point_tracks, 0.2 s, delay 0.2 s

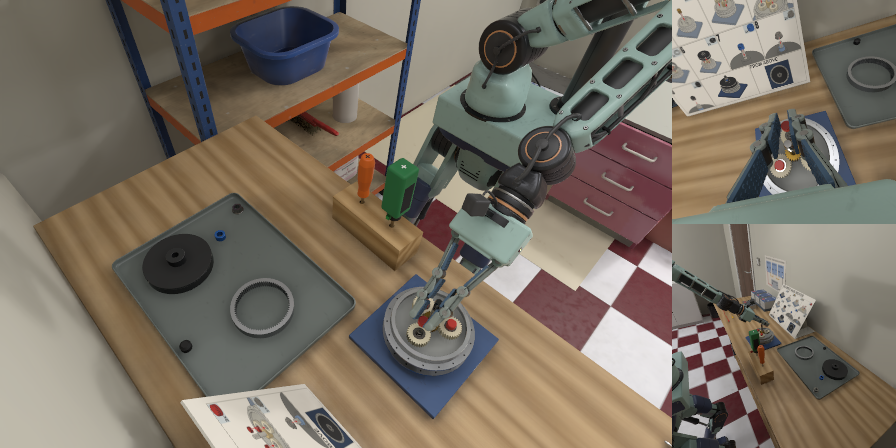R 139 133 617, -56 81 15, -69 -56 46, 15. Base. Camera 697, 2 -64 -77
0: (476.2, 247.2, 0.598)
1: (436.5, 319.1, 0.609)
2: (418.3, 303.9, 0.625)
base: (0.000, 0.000, 0.000)

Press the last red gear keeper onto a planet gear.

0: (473.1, 254.0, 0.612)
1: (430.6, 320.9, 0.626)
2: (420.3, 312.3, 0.635)
